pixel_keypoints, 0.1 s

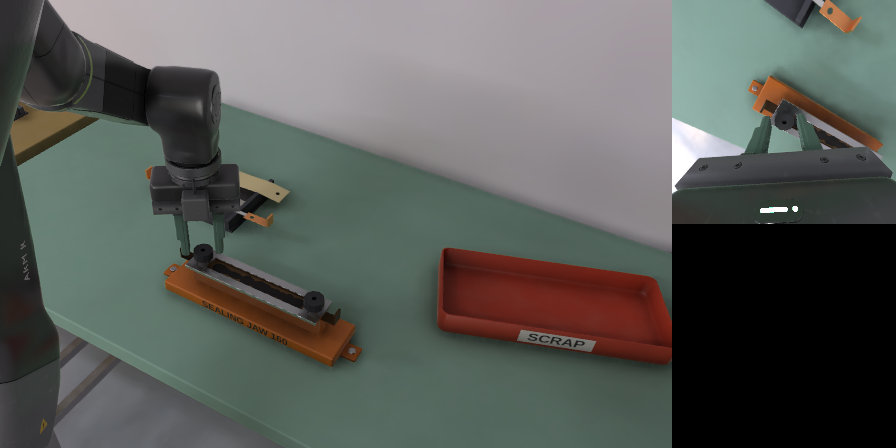R -188 28 853, -6 77 64, 99 -4 15, 35. Camera 666, 6 -77 -64

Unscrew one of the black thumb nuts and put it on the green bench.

R359426501347532501386528501
